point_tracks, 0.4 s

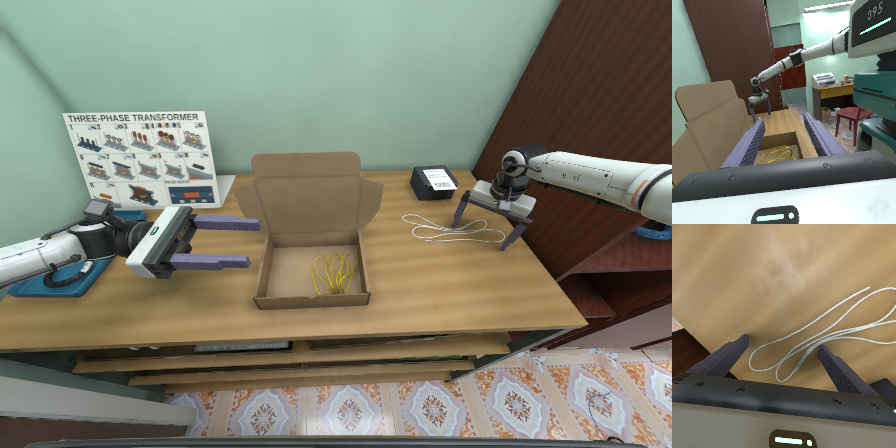R 429 31 674, 11 64 76, -75 -45 49, 128. L -158 33 404, 100 3 3, 0 73 -68, 72. Base. Head 0 47. Camera 531, 0 -68 -73
0: (494.8, 205.3, 0.583)
1: (504.9, 245.5, 0.638)
2: (452.8, 222.1, 0.710)
10: (179.2, 239.2, 0.400)
11: (239.9, 262.8, 0.373)
12: (253.5, 222.4, 0.436)
base: (0.000, 0.000, 0.000)
head: (0.001, 0.821)

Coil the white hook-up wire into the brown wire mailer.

0: (502.3, 216.5, 0.559)
1: (508.9, 264.5, 0.598)
2: (458.8, 232.3, 0.687)
10: (179.1, 239.2, 0.400)
11: (239.9, 262.8, 0.373)
12: (253.5, 222.4, 0.435)
head: (0.002, 0.819)
